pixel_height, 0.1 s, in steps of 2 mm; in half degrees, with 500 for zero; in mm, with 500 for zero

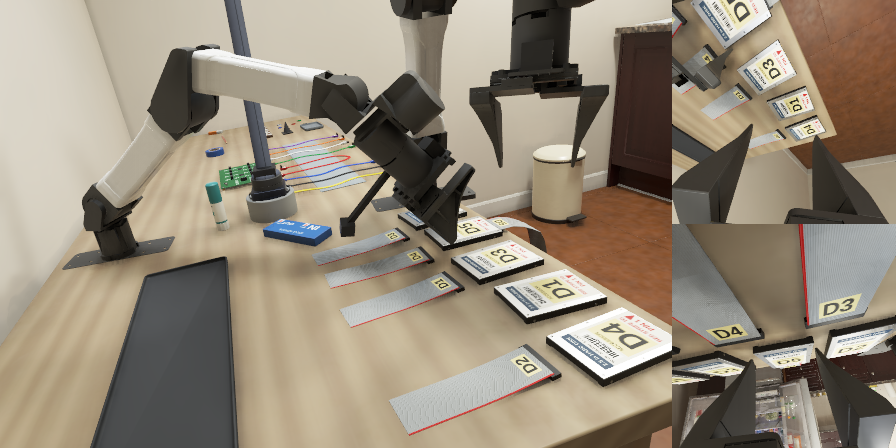R 116 300 633, 63 76 16, -24 0 97, 75. L 215 169 514, -13 96 -26, 90 1 -43, 75. Camera 1104, -6 39 92, 99 15 0

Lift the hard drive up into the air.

R436228401500500501500 L535157467500500500500
